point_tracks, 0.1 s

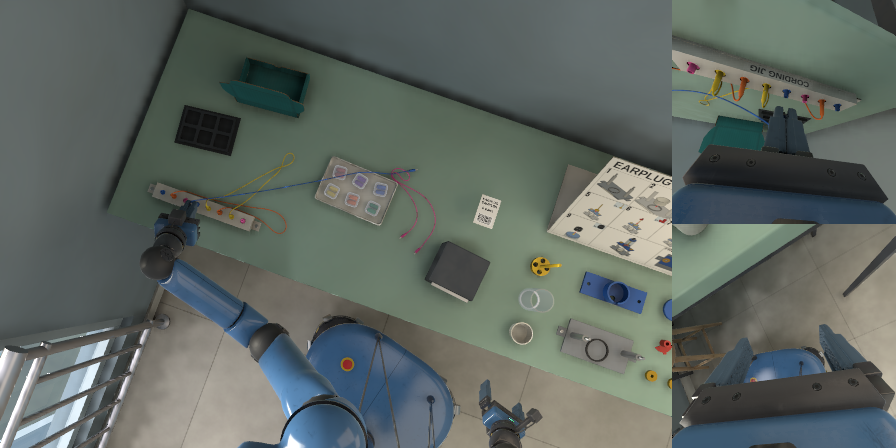R 432 454 1441, 22 -35 91, 80 59 4, 94. L -365 -41 1383, 11 -56 82, -99 -17 1, 5. Base. Camera 2245, 0 -10 -99
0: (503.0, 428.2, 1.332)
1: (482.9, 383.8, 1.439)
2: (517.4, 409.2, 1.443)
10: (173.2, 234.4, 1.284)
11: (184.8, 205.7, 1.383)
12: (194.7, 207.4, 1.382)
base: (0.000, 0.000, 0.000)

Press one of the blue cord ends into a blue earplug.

10: (174.1, 234.6, 1.290)
11: (186.5, 206.3, 1.388)
12: (194.4, 207.6, 1.388)
